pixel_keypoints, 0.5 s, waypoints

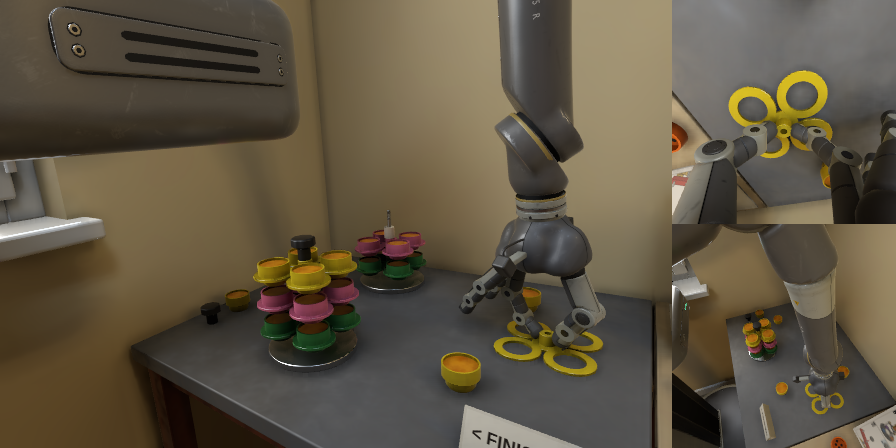R 306 152 578, 20 94 28, -53 -14 84, 15, tips 0 -21 175, 30 120 161, 0 18 177, -30 120 161. Camera 324, -8 -97 -22

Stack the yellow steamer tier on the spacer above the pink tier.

R696462495707583507693578486t500513495i500485510m500480492r500485510
